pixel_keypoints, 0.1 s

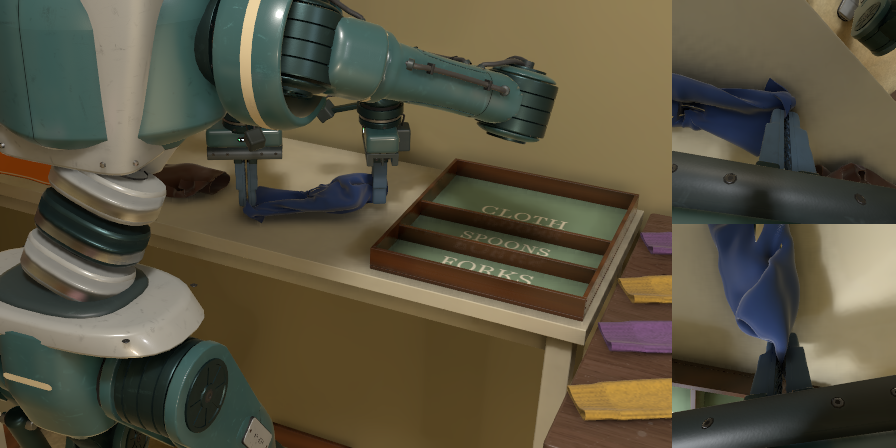R 66 -47 1573, 1 87 49, -4 -48 87, 6. L -136 -42 1559, 0 88 48, -100 2 -3, 3. Base. Camera 719, 1 -89 -46

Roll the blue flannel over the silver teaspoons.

R540354490537468489539454492 L406348506400454506418456504 B500500500
